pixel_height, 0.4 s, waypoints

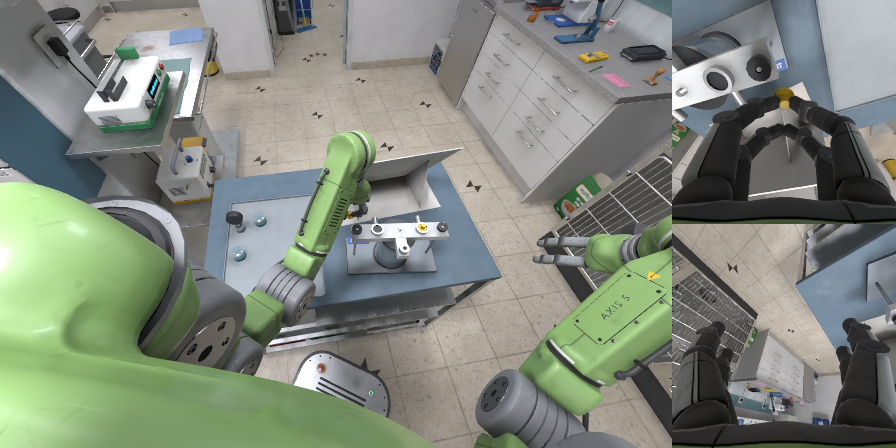R 504 481 216, 30 90 32, -89 15 42, 126, tips 18 -74 147, 18 74 147, -18 74 147, -18 -74 147. L 43 591 438, 6 98 21, -96 -1 28, 7, tips 18 12 146, 18 -11 146, -18 -6 145, -18 6 145. Base. Head 23 57. Camera 822, 0 84 54, 100 0 0

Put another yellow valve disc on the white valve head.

R583262341t500500500r500500500 L378215230500499499493t500492497i500512495m500508497r500492497 B499500500 E500500
